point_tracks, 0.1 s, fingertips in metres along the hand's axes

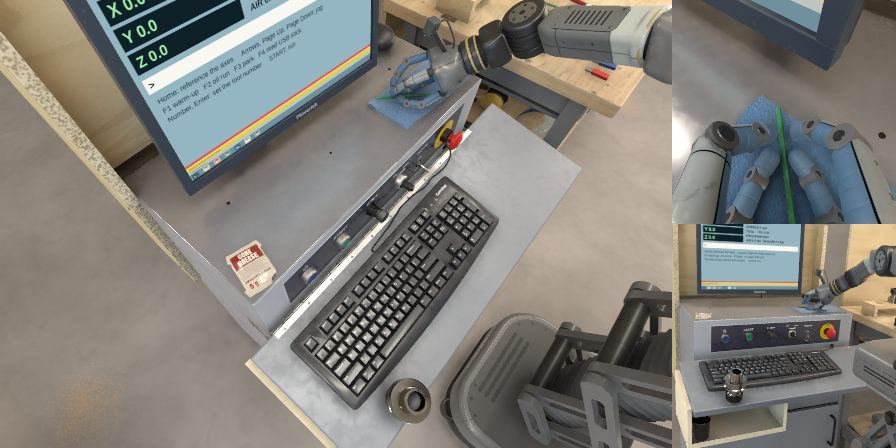R 121 -254 733, -80 23 56, 49 -29 82, 17, tips 0 -16 123, 16 0 123, 0 14 123, -14 0 122. Camera 1498, -1 -50 -86
0: (459.7, 60.5, 0.666)
1: (394.7, 89.9, 0.718)
2: (401.6, 89.8, 0.749)
3 thumb: (0.000, -0.016, 0.123)
4 index: (0.016, 0.000, 0.123)
5 middle: (0.000, 0.014, 0.123)
6 ring: (-0.014, 0.000, 0.122)

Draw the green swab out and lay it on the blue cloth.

0: (459.5, 60.9, 0.667)
1: (394.2, 90.3, 0.717)
2: (401.9, 90.2, 0.751)
3 thumb: (0.000, -0.018, 0.123)
4 index: (0.018, 0.000, 0.123)
5 middle: (0.000, 0.019, 0.124)
6 ring: (-0.020, 0.000, 0.124)
